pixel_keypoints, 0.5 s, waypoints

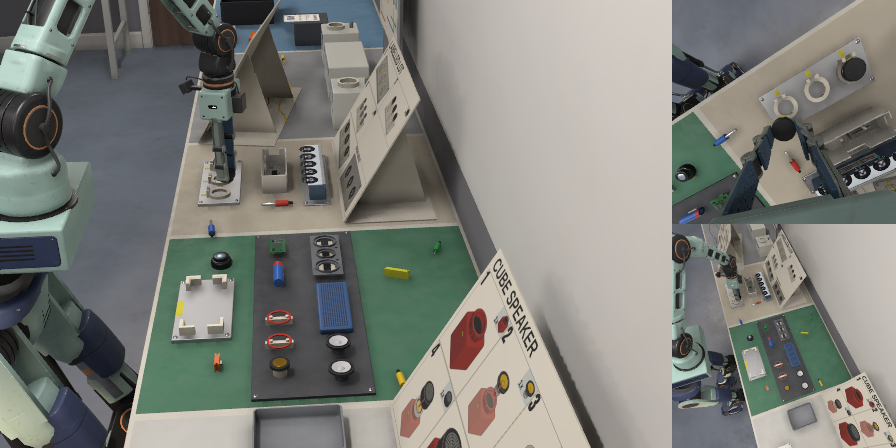R -233 -122 1991, 2 88 47, 21 -47 86, 38. Base. Camera 894, -2 -88 -47

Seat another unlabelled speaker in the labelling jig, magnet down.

R378321542383400549382394532 B500500500
